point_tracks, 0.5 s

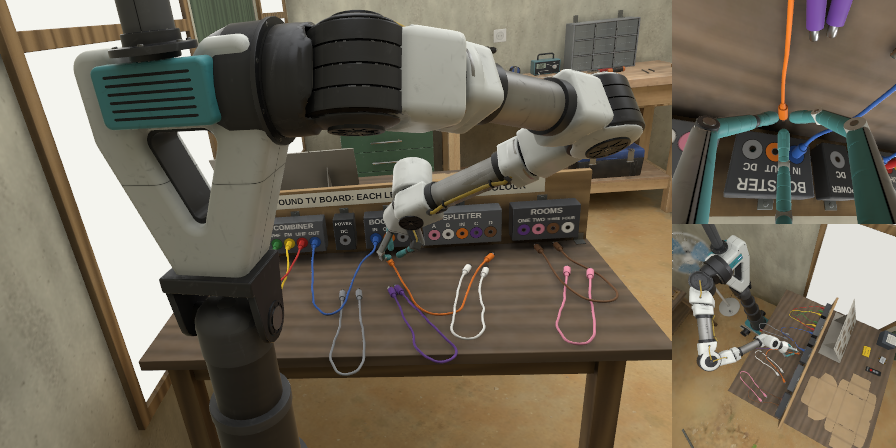R 142 71 1223, -4 54 84, -96 -24 11, 16, tips 0 -15 199, 13 7 199, -13 7 199. Base. Camera 616, -11 -91 -40
0: (399.0, 225.9, 1.122)
1: (399.1, 253.4, 1.221)
2: (384.9, 249.8, 1.225)
3: (0.000, -0.015, 0.199)
4: (0.013, 0.007, 0.199)
5: (-0.013, 0.007, 0.199)
base: (0.000, 0.000, 0.000)

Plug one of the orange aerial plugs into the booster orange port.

0: (400.2, 240.3, 1.137)
1: (398.3, 265.7, 1.237)
2: (387.9, 263.0, 1.240)
3: (0.000, -0.010, 0.199)
4: (0.009, 0.005, 0.199)
5: (-0.009, 0.005, 0.199)
